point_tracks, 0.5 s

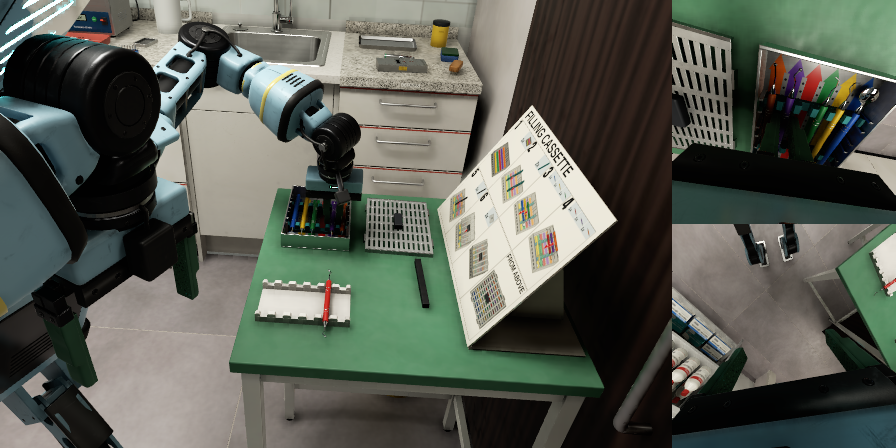R -174 88 454, -5 83 56, 48 -47 74, 110. L -6 -13 1096, -3 71 70, -100 -7 2, 13. Base. Camera 629, 5 -83 -56
0: (111.7, 207.5, 0.387)
1: (75.8, 373.0, 0.406)
2: (189.0, 281.2, 0.502)
10: (333.9, 173.0, 1.012)
11: (324.4, 216.6, 1.096)
12: (339.6, 217.6, 1.096)
base: (0.000, 0.000, 0.000)

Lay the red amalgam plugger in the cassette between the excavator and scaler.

10: (333.9, 158.9, 0.976)
11: (318.5, 205.3, 1.059)
12: (345.4, 207.1, 1.058)
